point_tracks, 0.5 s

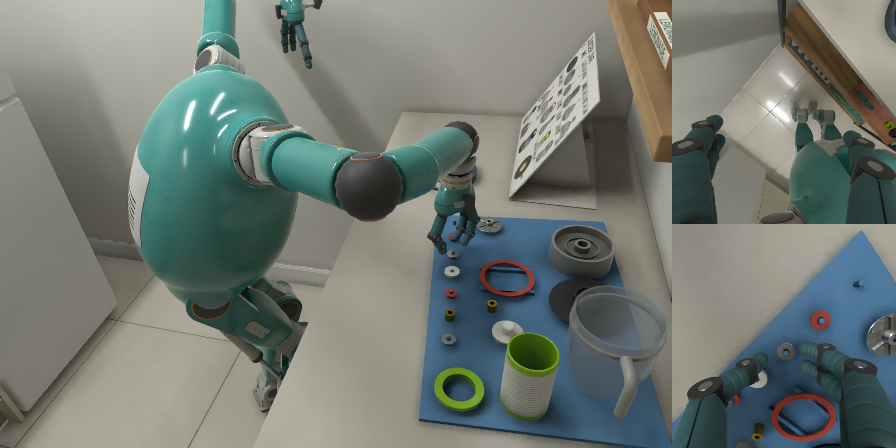R 239 37 1105, 8 80 60, 80 -41 43, 34, tips 0 -26 146, 12 25 147, -12 25 147. L -100 -451 1424, 10 79 60, 40 52 -75, 126, tips 0 75 145, 12 -74 147, -12 -74 147. Base. Camera 767, -9 -79 -60
0: (453.8, 192.9, 1.033)
1: (441.6, 246.7, 1.093)
2: (460.0, 235.6, 1.116)
3: (0.000, -0.026, 0.146)
4: (0.012, 0.025, 0.147)
5: (-0.012, 0.025, 0.147)
10: (290.8, 6.6, 1.352)
11: (307.3, 61.5, 1.369)
12: (288.2, 45.9, 1.479)
13: (0.000, 0.075, 0.145)
14: (0.012, -0.074, 0.147)
15: (-0.012, -0.074, 0.147)
base: (0.000, 0.000, 0.000)

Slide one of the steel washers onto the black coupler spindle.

0: (454.0, 201.0, 1.043)
1: (441.9, 254.0, 1.103)
2: (460.3, 242.8, 1.127)
3: (0.000, -0.026, 0.145)
5: (-0.012, 0.025, 0.146)
10: (290.9, 6.6, 1.352)
11: (307.3, 61.5, 1.369)
12: (288.2, 45.9, 1.479)
